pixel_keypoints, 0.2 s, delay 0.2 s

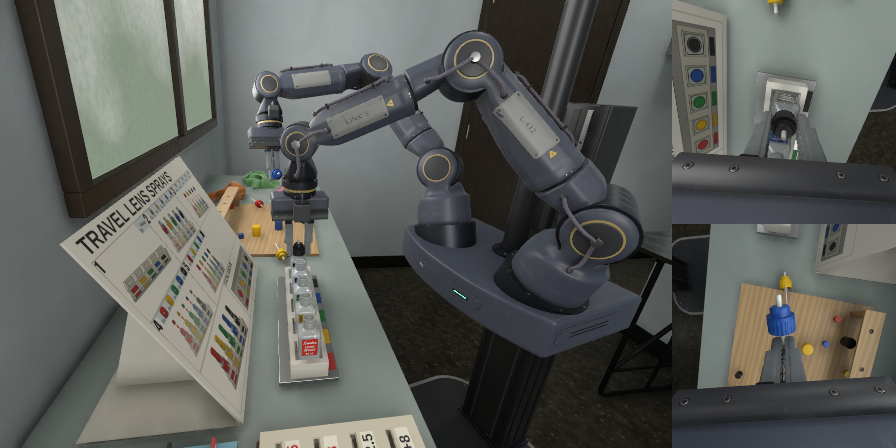R -163 -127 883, 7 99 8, -92 9 -38, 2. L -79 52 708, -6 93 37, 97 -4 24, 26. Base. Camera 410, 6 -93 -37

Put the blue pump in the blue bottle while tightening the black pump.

R434358500441426498435427502 L463455500468540480455533520 B500500500
